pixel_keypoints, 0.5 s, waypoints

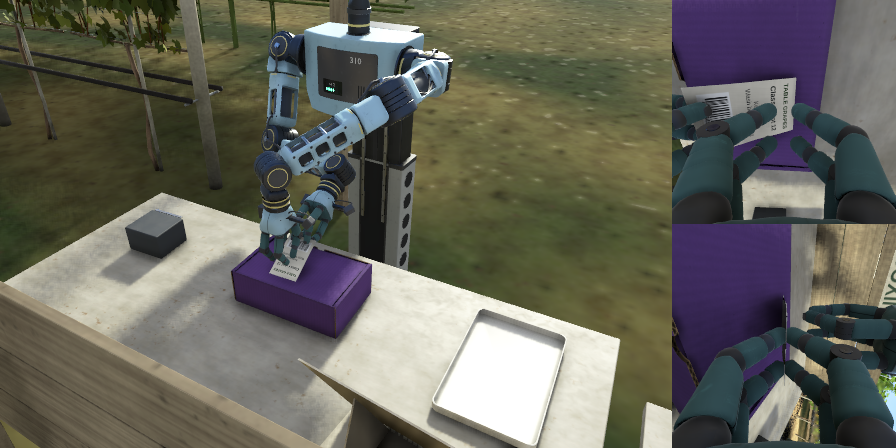R -83 36 1276, -42 80 -42, -23 -54 -81, 0, tips 18 -3 131, 19 8 131, -19 6 131, -19 -5 130. L -124 71 1209, 4 82 57, -48 51 -71, 12, tips 19 14 131, 19 -14 131, -19 -14 131, -19 14 131. Base. Camera 856, -1 -85 -53

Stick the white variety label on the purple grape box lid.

R486468505468530509465524509t500511495i500483491m500485492r500512494 L447502533446571526455558530t500500501i500500500m500499500r500500500 B500500500
